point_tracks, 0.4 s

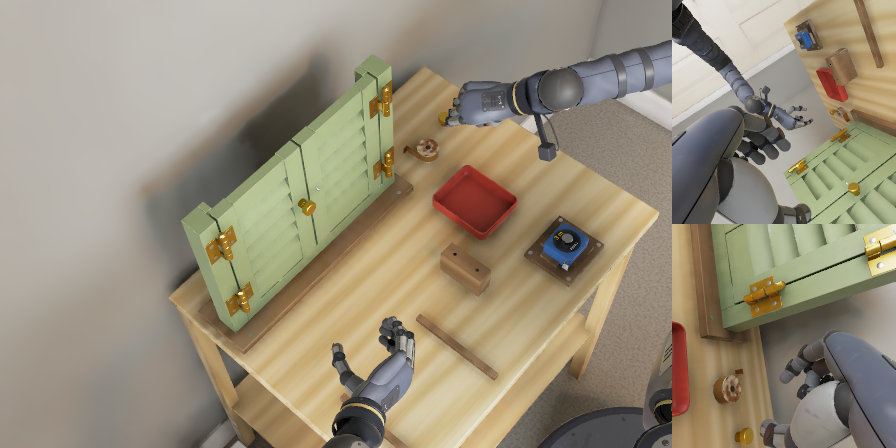R 240 -187 1689, -16 10 98, -99 2 -16, 25, tips 15 19 124, 15 75 125, 6 43 74, -10 40 66, -21 39 59. L 38 169 1280, -37 -57 73, -93 20 -31, 55, tips 15 -11 124, 21 -82 125, 4 -82 125, -13 -83 121, -28 -84 109. Base. Camera 1481, -7 -54 -84
0: (485.3, 107.5, 1.571)
1: (476.4, 121.8, 1.692)
2: (452.9, 122.0, 1.685)
3: (0.015, 0.019, 0.124)
4: (0.015, 0.075, 0.125)
5: (0.006, 0.043, 0.074)
6: (-0.010, 0.040, 0.066)
7: (-0.021, 0.039, 0.059)
10: (397.8, 405.4, 1.192)
11: (337.0, 350.5, 1.269)
12: (386.4, 337.4, 1.292)
13: (0.015, -0.011, 0.124)
14: (0.021, -0.082, 0.125)
15: (0.004, -0.082, 0.125)
16: (-0.013, -0.083, 0.121)
17: (-0.028, -0.084, 0.109)
base: (0.000, 0.000, 0.000)

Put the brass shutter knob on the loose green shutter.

0: (489.9, 82.5, 1.598)
1: (488.5, 109.3, 1.715)
2: (464.9, 105.0, 1.715)
4: (0.015, 0.074, 0.125)
5: (0.006, 0.044, 0.075)
6: (-0.010, 0.040, 0.065)
10: (397.7, 405.4, 1.192)
11: (336.8, 350.6, 1.269)
12: (386.4, 337.4, 1.292)
14: (0.021, -0.081, 0.125)
17: (-0.028, -0.085, 0.109)
